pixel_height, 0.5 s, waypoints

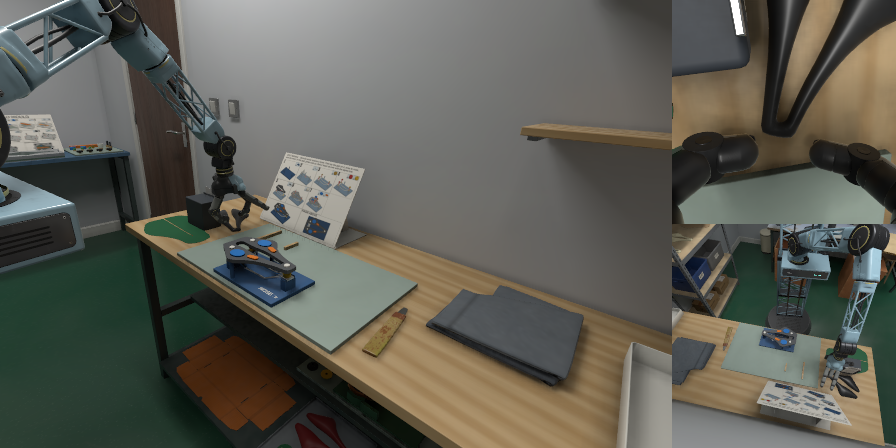R -368 464 1231, 8 99 13, 75 -14 65, 37, tips 0 -31 158, 30 123 158, 0 29 160, -30 125 157. Base. Camera 514, 1 36 93, 100 -4 0

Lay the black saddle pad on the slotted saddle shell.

R234224027491537502501t500500500i500502499m500500500r500500500 B500500500
